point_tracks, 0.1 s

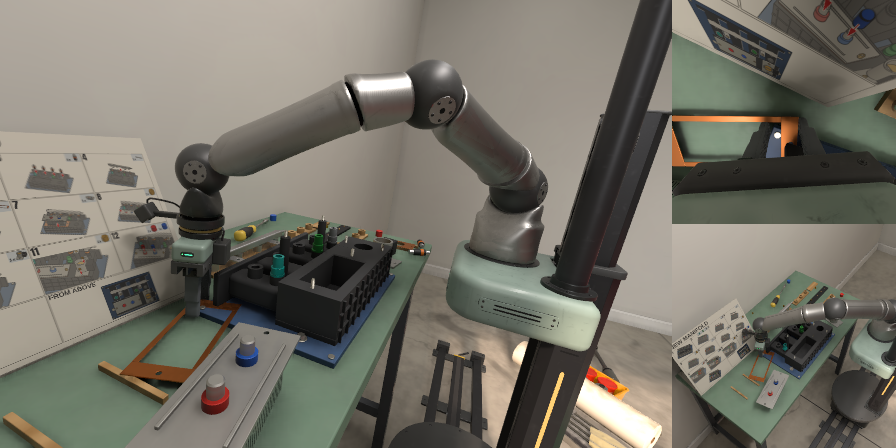R -232 131 555, -14 96 26, -6 -27 96, 39. Base. Camera 311, 12 -96 -26
0: (199.7, 233.2, 0.524)
1: (190.7, 309.8, 0.527)
2: (202.7, 292.5, 0.583)
base: (0.000, 0.000, 0.000)

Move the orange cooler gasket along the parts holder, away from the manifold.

0: (194.6, 233.3, 0.522)
1: (187.9, 304.1, 0.542)
2: (192.2, 298.1, 0.561)
